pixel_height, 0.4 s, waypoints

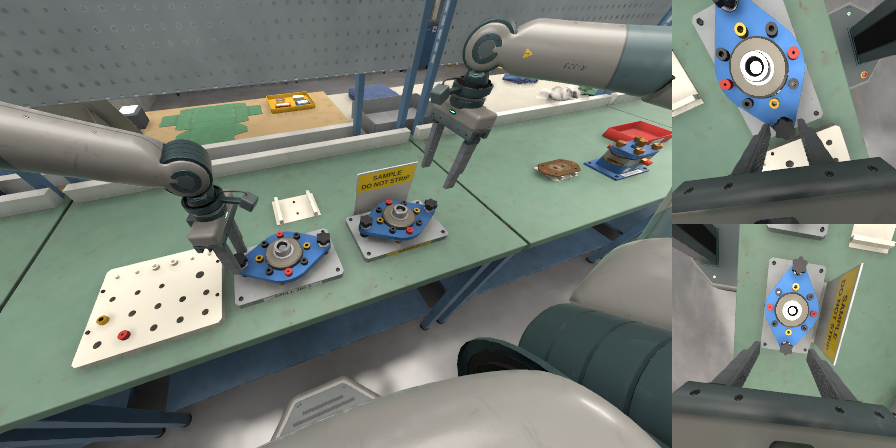R 259 336 482, 0 100 0, -32 0 95, 84. L -238 463 303, 0 100 0, 7 0 -100, 50. Base. Camera 530, 0 74 67, 100 0 0

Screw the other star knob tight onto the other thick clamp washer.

R436171193500500500500 L237258067501497499460 B500500500
